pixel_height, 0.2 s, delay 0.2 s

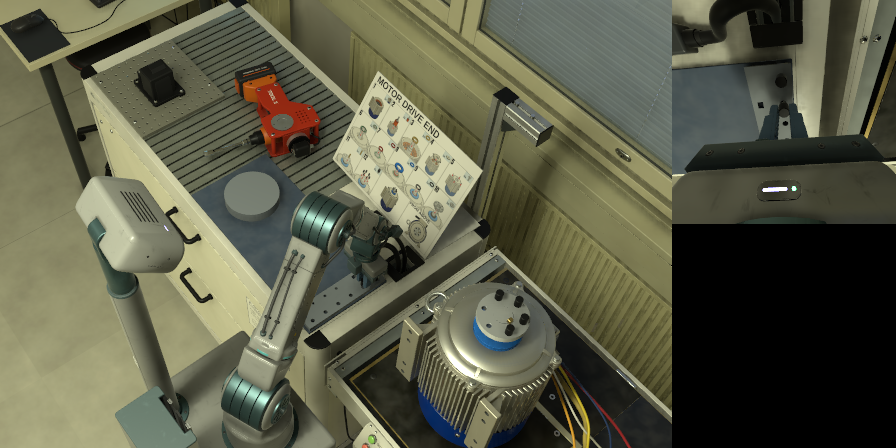R 102 1744 1100, 1 100 0, 62 -1 -78, 14. Base. Camera 1798, 1 81 59, 100 -2 0

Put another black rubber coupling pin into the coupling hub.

R373267125500500500486 B500500500
